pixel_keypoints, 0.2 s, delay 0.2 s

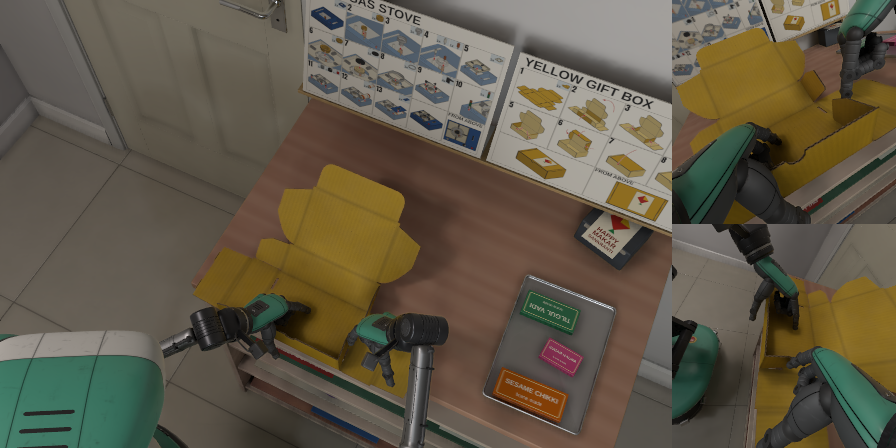R 65 260 1433, -2 71 71, -62 -56 54, 71, tips 15 -12 123, 15 104 124, 6 44 74, -10 40 66, -22 39 60. L -92 219 1524, 36 54 76, -56 78 -29, 66, tips 16 8 123, 15 -103 124, 6 -44 75, -10 -40 66, -22 -39 59. Base. Camera 1437, -2 -49 -87

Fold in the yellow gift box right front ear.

R507639503522725497488680500i499503499m500500500r500500500l500501500 L430620507443684506463641505t500499500i499511502m500501499r500500499l500501499 B500500500
